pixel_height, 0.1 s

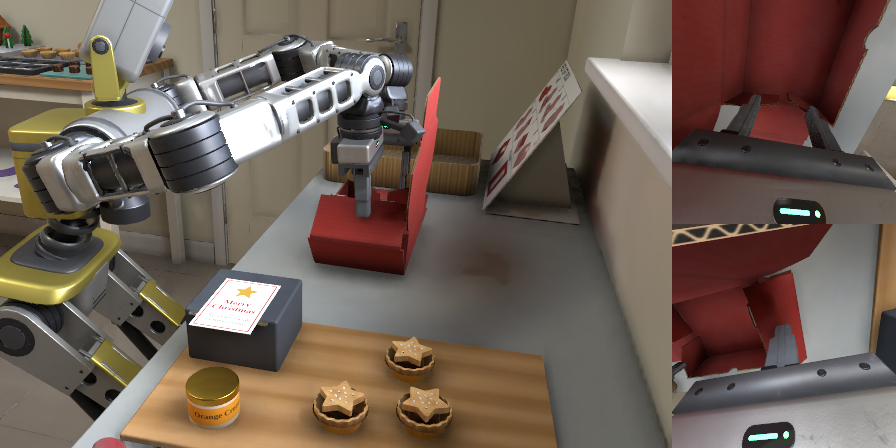R 52 362 888, 7 100 1, -25 3 -97, 0. L 103 396 1117, -3 98 -17, -97 2 26, 63. Base. Camera 480, 1 40 92, 100 -2 0

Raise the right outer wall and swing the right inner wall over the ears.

R364206118497500500500 L384186071501500501501
